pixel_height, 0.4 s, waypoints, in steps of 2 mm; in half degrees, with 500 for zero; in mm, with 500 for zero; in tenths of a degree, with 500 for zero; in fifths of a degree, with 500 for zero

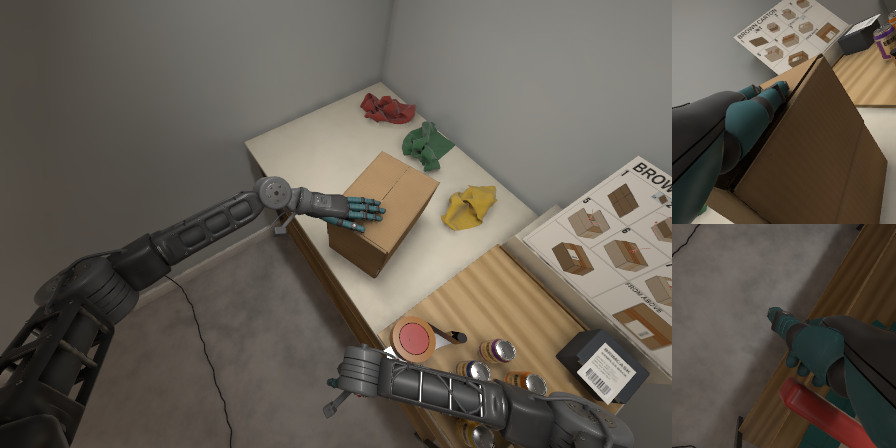R 60 775 -61, 35 74 -57, -39 67 63, 0, tips 65 96 80, 23 80 105, 4 84 111, -13 78 106. L 24 635 333, 34 94 3, -94 34 -3, 32, tips 56 -103 75, 28 -145 95, 5 -155 100, -17 -146 96. Base. Head 10 62. Camera 1598, 0 88 47, 100 0 0

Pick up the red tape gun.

R367407405500500500500t499500500i500500500m500500500r500500500 L342229474498500508485t500499500i498504505m498517516r500505505 B500500500
